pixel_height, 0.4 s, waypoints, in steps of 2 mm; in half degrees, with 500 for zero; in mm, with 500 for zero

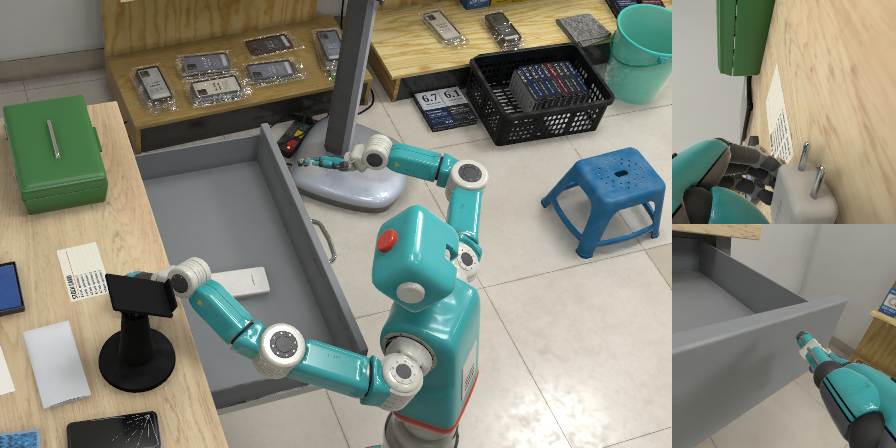R 149 1624 1507, -45 79 -42, -67 2 75, 17, tips 37 68 49, 17 95 64, 3 96 73, -11 92 68, -26 81 56. L -201 1539 1092, -40 88 -25, 74 16 -65, 31, tips 9 -9 82, 13 -49 82, 3 -50 83, -8 -51 80, -19 -45 72. Camera 2433, 9 76 65, 99 -12 0

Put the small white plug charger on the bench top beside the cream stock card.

R302185404500500500499t499500500m500499501r500500500l500499501 L129300447500501500512t500508500i500492500m500492500r499492500l500491500
